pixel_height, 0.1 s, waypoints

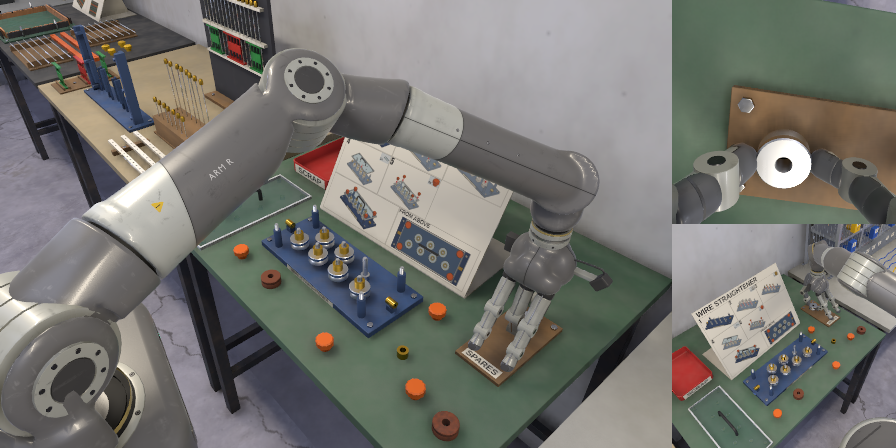R 309 693 641, 0 100 0, -71 0 -70, 35, tips 0 -31 176, 30 120 161, 0 28 178, -30 119 162. Base. Camera 725, -2 60 80, 100 4 0

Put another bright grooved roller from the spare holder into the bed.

R526308049500500500484t500513496i500489508m500481494r500490508 B500500500
